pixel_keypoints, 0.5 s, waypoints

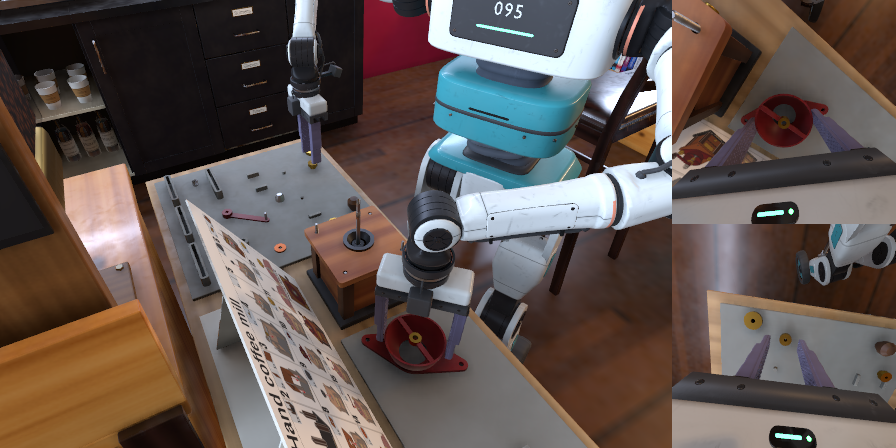R -64 -184 1149, 3 75 66, 45 58 -68, 51. L 129 190 727, 3 75 66, 95 19 -25, 101. Base. Camera 1455, -3 -75 -66

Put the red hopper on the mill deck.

L586583477612669482546645477 B500500500
